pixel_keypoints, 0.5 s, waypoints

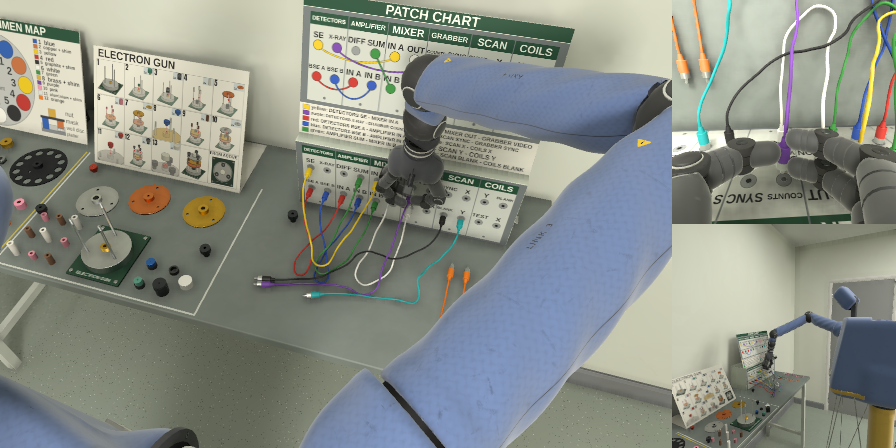R 159 -51 1192, 1 51 86, -94 -30 19, 5, tips 0 -15 159, 15 11 160, -15 14 161. Base. Camera 1843, 0 -66 -75

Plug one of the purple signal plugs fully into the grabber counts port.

R579407508576457509569453507t500505498i500497498m500495498 B500500500
